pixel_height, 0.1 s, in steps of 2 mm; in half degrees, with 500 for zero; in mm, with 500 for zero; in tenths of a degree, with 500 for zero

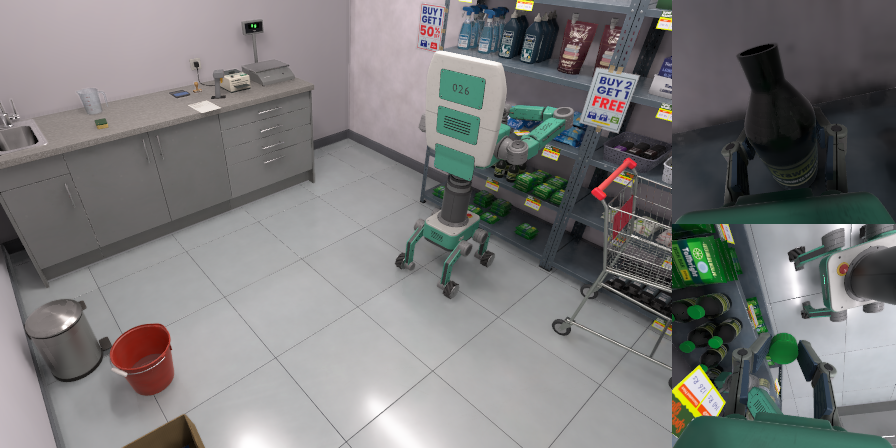R 1012 1147 2505, 0 100 0, -96 0 -26, 33. L 1165 1403 2973, 76 22 61, 62 0 -78, 59. Base. Camera 1955, 0 57 82, 100 0 0

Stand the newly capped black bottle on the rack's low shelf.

R496143405500500500468 L488148282500502499492 B500500500
